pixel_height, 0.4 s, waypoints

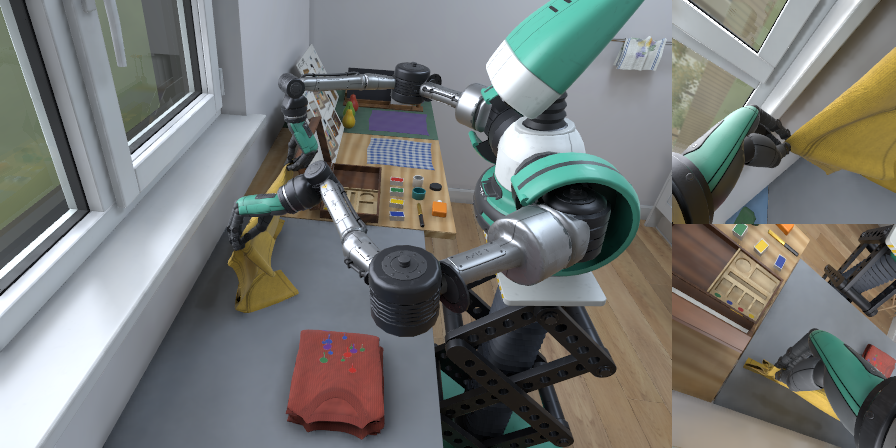R -99 562 1134, -48 87 10, 85 50 -16, 0, tips 14 40 125, 22 52 126, 4 51 126, -13 47 121, -27 49 110. L -173 560 760, -37 91 -19, 92 33 -19, 0, tips 15 -47 122, 24 -56 127, 4 -42 123, -12 -47 122, -28 -49 110. Base. Camera 783, 2 56 83, 100 -4 0

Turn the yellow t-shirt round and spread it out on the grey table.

R291162221t506537480i497478490m501490494r500500500l500500500 L241240223t504474485i495523489m501505496r500500500 B500500500
